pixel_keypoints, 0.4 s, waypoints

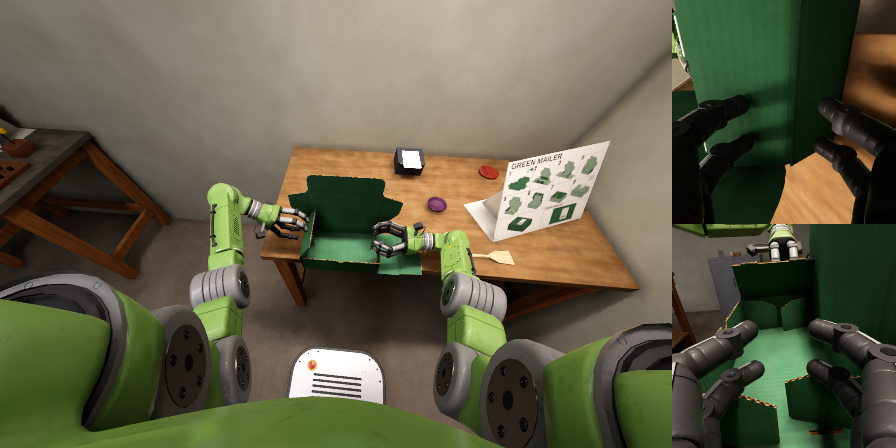R 136 48 767, -99 -6 11, 12 -79 60, 39, tips 18 -27 147, 18 27 147, -18 27 146, -18 -25 146. L -125 17 786, 82 37 44, -57 42 70, 53, tips 19 34 147, 18 -35 147, -18 -34 147, -18 34 147. Base. Camera 754, 0 -56 -83

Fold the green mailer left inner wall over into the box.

R573526511538535504538511514t500500500i500500500m500509501r500499500 L443485490468511493474505530t500484496i500522495m500521495r500479495 B500500500
